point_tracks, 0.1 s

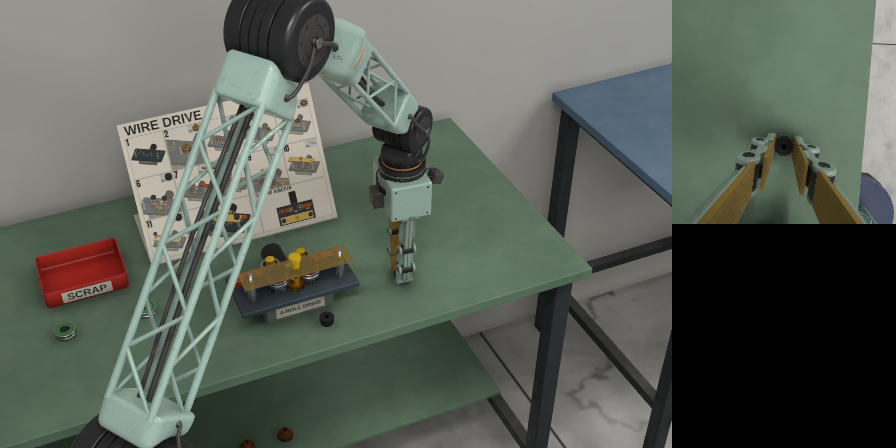R 132 86 1950, 3 79 61, 27 58 -77, 26. Base. Camera 1298, -4 -79 -61
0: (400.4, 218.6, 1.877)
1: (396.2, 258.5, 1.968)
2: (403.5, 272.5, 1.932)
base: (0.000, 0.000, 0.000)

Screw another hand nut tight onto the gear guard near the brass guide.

0: (400.4, 214.5, 1.870)
1: (398.3, 258.6, 1.952)
2: (401.5, 264.7, 1.936)
